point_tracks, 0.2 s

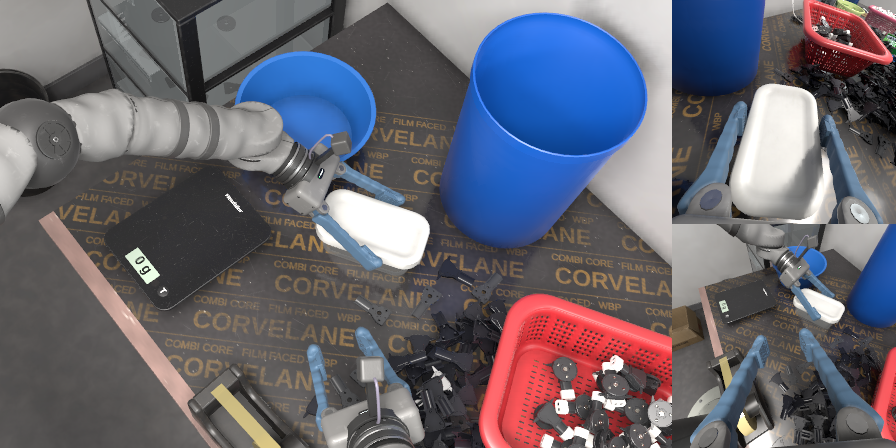R 7 155 944, -23 -43 87, 94 -33 8, 45. L 71 9 1202, 76 54 35, -32 79 -52, 105. Camera 1145, 7 -44 -89
0: (366.6, 415.3, 0.840)
1: (315.0, 360.3, 0.942)
2: (365.6, 341.7, 0.947)
10: (321.3, 185.4, 1.160)
11: (369.2, 262.0, 1.170)
12: (392.9, 197.3, 1.234)

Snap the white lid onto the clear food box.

0: (366.5, 415.2, 0.840)
1: (315.0, 360.2, 0.942)
2: (365.6, 341.7, 0.947)
10: (319.5, 190.6, 1.161)
11: (369.5, 260.7, 1.181)
12: (390.7, 204.2, 1.229)
